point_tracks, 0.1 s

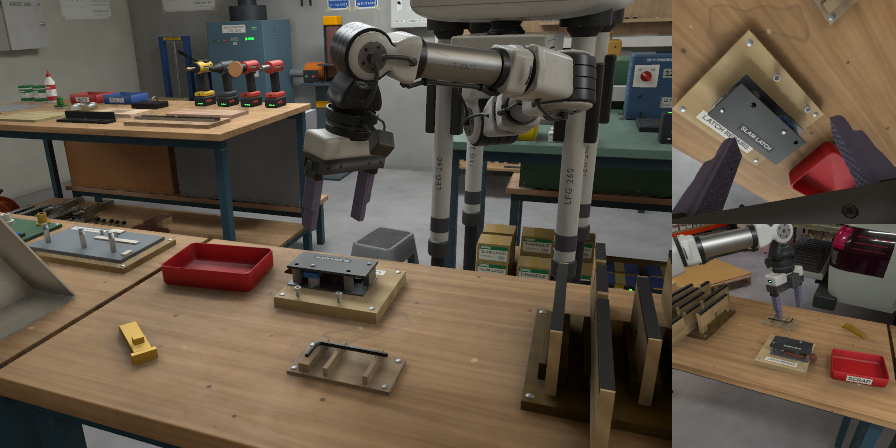R -1 -12 808, -15 91 40, -76 15 -63, 77. Base. Camera 404, -4 -94 -33
0: (347.5, 131.5, 0.761)
1: (359.7, 209.9, 0.839)
2: (306.3, 219.7, 0.778)
base: (0.000, 0.000, 0.000)

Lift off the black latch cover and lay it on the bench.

0: (358.0, 132.1, 0.765)
1: (365.3, 216.6, 0.830)
2: (299.8, 204.5, 0.804)
